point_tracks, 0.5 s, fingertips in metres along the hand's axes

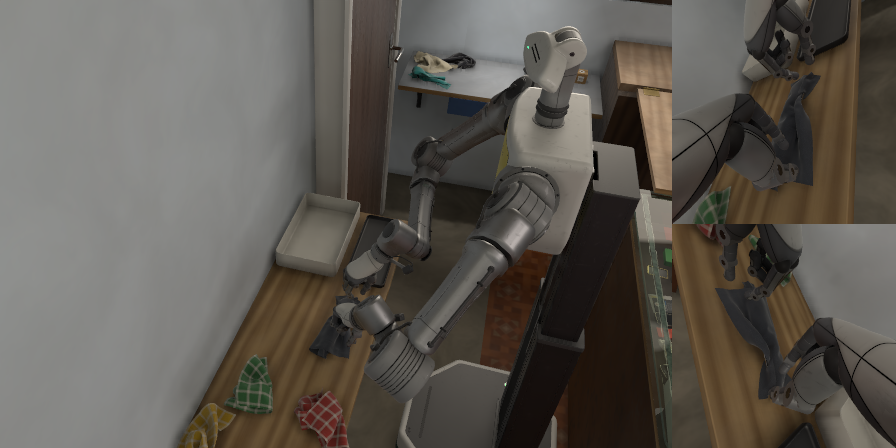R 63 203 1762, -7 64 76, -92 25 -30, 10, tips 16 32 134, 17 70 135, 7 47 81, -11 44 71. L 29 308 1645, -16 79 60, 41 60 -68, 13, tips 15 -30 134, 16 -71 136, 7 -47 80, -11 -43 71. Base. Camera 1371, 1 -75 -66
0: (360.8, 268.4, 1.670)
1: (361.1, 290.7, 1.767)
2: (351.8, 293.6, 1.758)
3 thumb: (0.016, 0.032, 0.134)
4 index: (0.017, 0.070, 0.135)
5 middle: (0.007, 0.047, 0.081)
6 ring: (-0.011, 0.044, 0.071)
10: (353.2, 304.6, 1.573)
11: (348.0, 339.8, 1.634)
12: (343.0, 331.1, 1.656)
13 thumb: (0.015, -0.030, 0.134)
14 index: (0.016, -0.071, 0.136)
15 middle: (0.007, -0.047, 0.080)
16 ring: (-0.011, -0.043, 0.071)
base: (0.000, 0.000, 0.000)

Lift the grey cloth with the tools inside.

0: (358.2, 265.5, 1.681)
1: (361.4, 292.5, 1.766)
2: (351.3, 293.5, 1.762)
3 thumb: (0.015, 0.032, 0.134)
5 middle: (0.007, 0.047, 0.080)
10: (348.3, 305.5, 1.572)
11: (349.6, 338.8, 1.639)
12: (341.5, 331.6, 1.657)
